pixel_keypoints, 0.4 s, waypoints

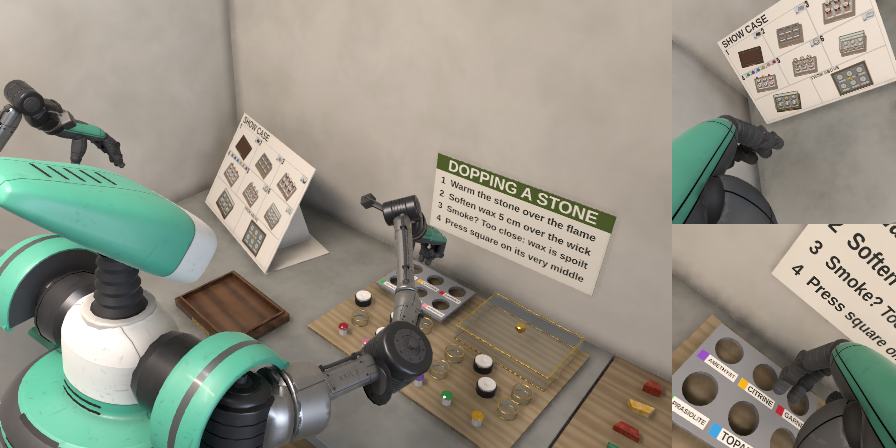R 185 92 1371, -2 85 53, 66 -39 64, 49, tips 15 14 125, 24 78 126, 6 79 125, -10 40 66, -21 39 60. L -520 -114 1305, -1 85 53, -59 42 -69, 96, tips 15 12 123, 21 -106 124, 4 -106 125, -13 -107 122, -28 -104 102. Base. Camera 932, 1 -85 -53

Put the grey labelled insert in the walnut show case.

R594502541581573543597556537t500503500i500499499m500498500r500500500l500500500 L250344500238436500284407500 B500500500
